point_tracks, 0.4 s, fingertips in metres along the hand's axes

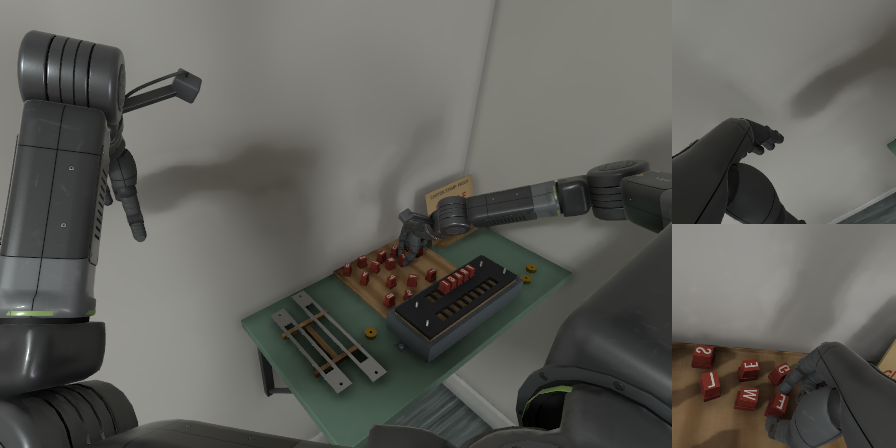R 177 86 1081, -24 83 50, -18 -54 82, 14, tips 15 26 125, 15 68 126, 6 43 74, -9 40 66, -21 39 59. L -279 -16 548, 0 83 56, 61 44 -66, 96, tips 15 12 123, 21 -106 124, 4 -106 125, -13 -107 122, -28 -104 102. Base. Camera 704, 0 -83 -56
0: (418.5, 217.3, 1.022)
1: (404.8, 259.8, 1.067)
2: (400.6, 251.8, 1.096)
3 thumb: (0.015, 0.026, 0.125)
4 index: (0.015, 0.068, 0.126)
5 middle: (0.006, 0.043, 0.074)
6 ring: (-0.009, 0.040, 0.066)
7 little: (-0.021, 0.039, 0.059)
10: (95.2, 123.7, 0.481)
11: (137.7, 230.8, 0.509)
12: (113.5, 193.8, 0.586)
13 thumb: (0.015, 0.012, 0.123)
14 index: (0.021, -0.106, 0.124)
15 middle: (0.004, -0.106, 0.125)
16 ring: (-0.013, -0.107, 0.122)
17 little: (-0.028, -0.104, 0.102)
base: (0.000, 0.000, 0.000)

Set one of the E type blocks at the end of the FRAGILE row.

0: (418.4, 217.0, 1.022)
1: (404.2, 258.4, 1.071)
2: (401.1, 252.4, 1.092)
3 thumb: (0.015, 0.032, 0.125)
4 index: (0.015, 0.061, 0.126)
10: (95.1, 123.5, 0.480)
11: (137.7, 230.7, 0.509)
12: (113.5, 193.6, 0.585)
